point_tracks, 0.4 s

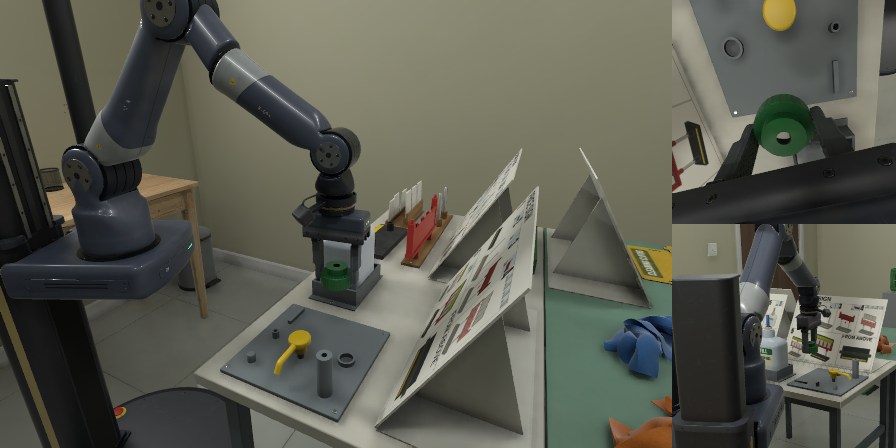R 2 90 687, 1 93 36, -93 -12 34, 57. Camera 450, 0 -93 -35
0: (335.3, 210.3, 0.644)
1: (355.8, 275.7, 0.674)
2: (316.6, 268.8, 0.700)

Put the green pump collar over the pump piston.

0: (339.1, 163.3, 0.659)
1: (357.4, 226.7, 0.701)
2: (321.5, 226.3, 0.705)
